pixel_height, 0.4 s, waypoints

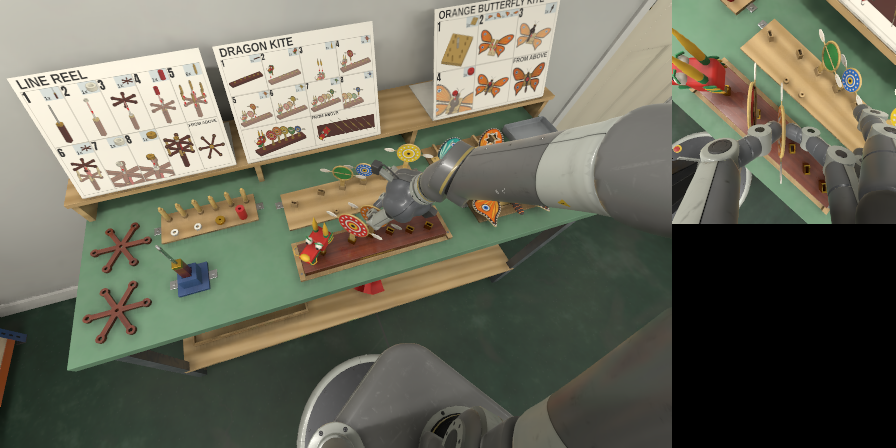R 101 619 415, -36 87 34, 55 -10 83, 1, tips 0 -14 175, 30 95 176, 0 10 177, -30 108 170. Base. Head 40 59. Camera 782, 0 86 51, 100 0 0

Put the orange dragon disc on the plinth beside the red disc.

R376206168500500500504t500498500i500500500m500501500r500500500 B500500500
